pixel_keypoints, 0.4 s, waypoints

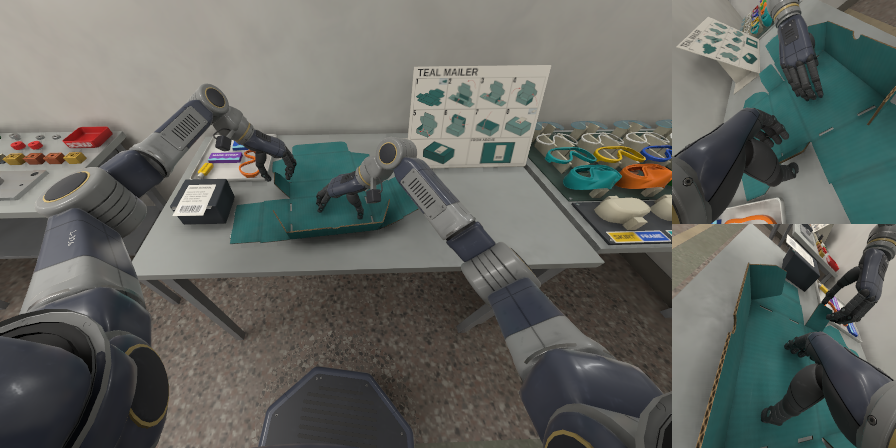R 13 -35 678, -2 61 79, -97 -21 14, 96, tips 16 -10 122, 21 106 124, 4 107 125, -12 107 122, -28 103 103. L -169 -140 692, 1 64 77, -98 17 -12, 40, tips 15 -20 124, 21 -74 125, 4 -74 125, -13 -75 122, -27 -77 109. Base. Head 7 51. Camera 517, 0 -63 -77

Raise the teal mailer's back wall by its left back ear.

R502442533523493520485483529t500502501i500500500m496507500r500499500l500501499 L433378520430435517454430519t500500500i500500500m501499500r500500500l500500500 B500500500
